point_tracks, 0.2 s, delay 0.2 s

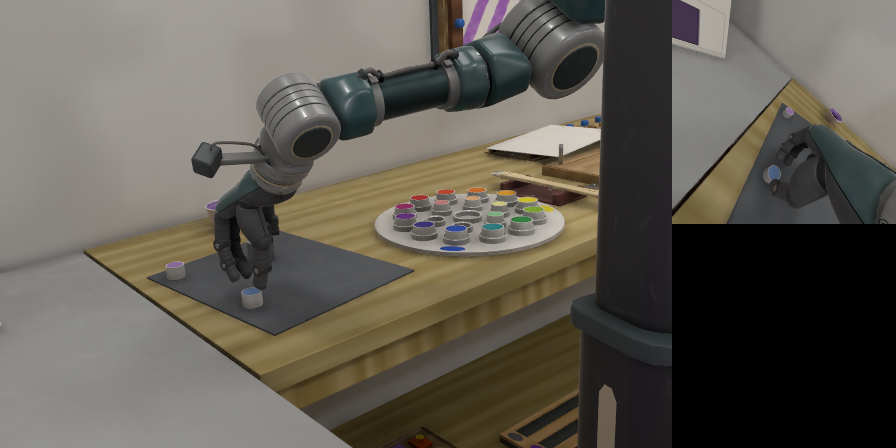R -104 59 899, 7 95 31, -64 -20 75, 27, tips 15 26 125, 24 68 125, 6 68 126, -10 40 66, -22 39 59. Base. Camera 372, -7 -95 -31
0: (237.7, 175.3, 0.862)
1: (259.4, 277.1, 0.882)
2: (238.0, 267.4, 0.916)
3: (0.015, 0.026, 0.125)
4: (0.024, 0.068, 0.125)
5: (0.006, 0.068, 0.126)
6: (-0.010, 0.040, 0.066)
7: (-0.022, 0.039, 0.059)
base: (0.000, 0.000, 0.000)

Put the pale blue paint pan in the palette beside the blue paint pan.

0: (238.9, 183.5, 0.864)
1: (260.5, 284.8, 0.884)
2: (239.1, 274.9, 0.919)
7: (-0.021, 0.039, 0.059)
